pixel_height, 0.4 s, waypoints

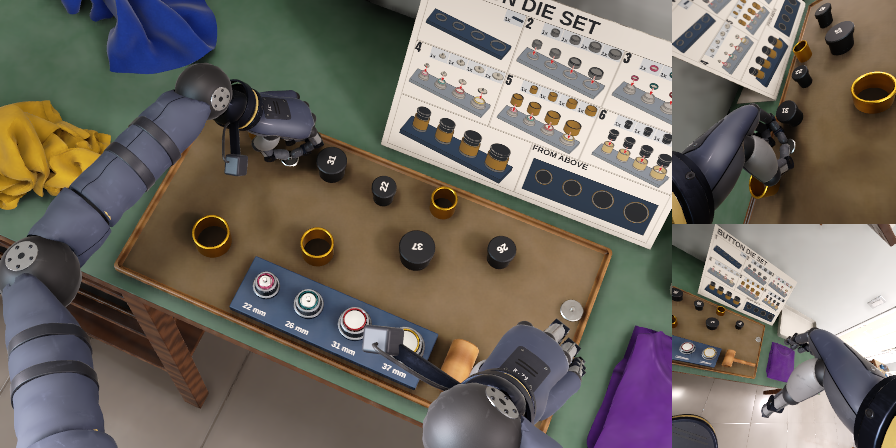R 155 925 245, 0 100 0, 65 0 76, 96, tips 15 -12 123, 21 106 124, 4 106 125, -13 107 122, -28 104 102. L -69 1288 683, -1 100 0, -97 -1 -25, 0, tips 18 -36 106, 19 -52 108, 7 -43 70, -10 -40 62, -21 -39 55. Camera 1321, 0 91 41, 100 0 0

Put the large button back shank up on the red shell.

R501383396 L310199057499496499500t501496498i500503498m500500495r500499496l500499498
